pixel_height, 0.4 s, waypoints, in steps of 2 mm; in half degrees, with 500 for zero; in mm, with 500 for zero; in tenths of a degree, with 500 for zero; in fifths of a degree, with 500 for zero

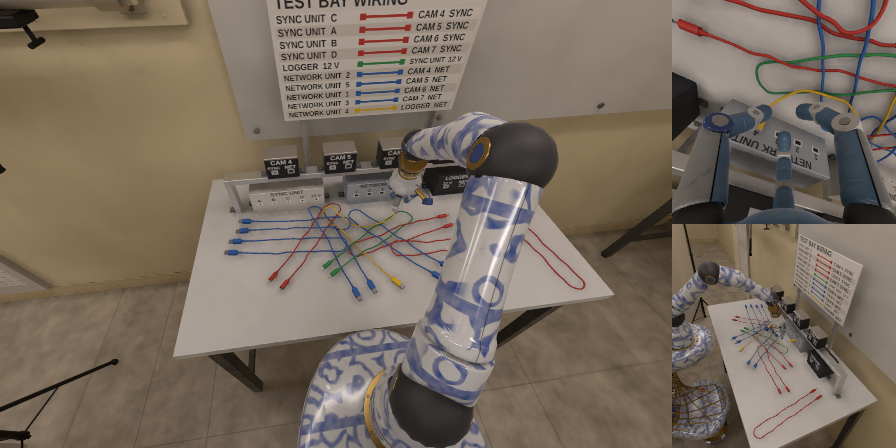R 200 622 622, 3 97 24, -100 4 -6, 33, tips 0 -24 147, 22 12 147, -21 13 147. Base. Head -8 50. Camera 1524, 0 77 64, 100 0 0

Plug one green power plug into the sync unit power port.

R390202453488558505499t500500500i500500500m500500500 B500500500
